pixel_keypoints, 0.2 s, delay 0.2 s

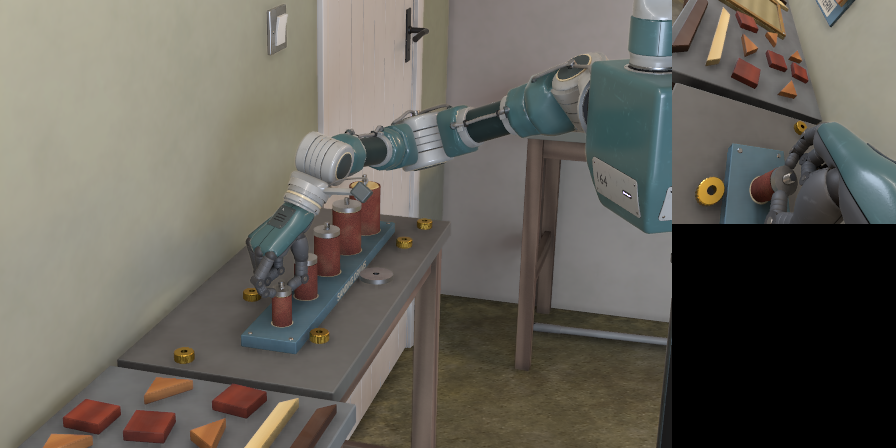R -85 109 1722, -2 94 34, -71 22 -66, 15, tips 17 26 107, 17 67 108, 6 45 63, -10 42 56, -22 42 51. Base. Camera 752, 0 -94 -34

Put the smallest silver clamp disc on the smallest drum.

R444482497454587498434597496t500494500i500505500m500500501r500500500l501499501 B500500500
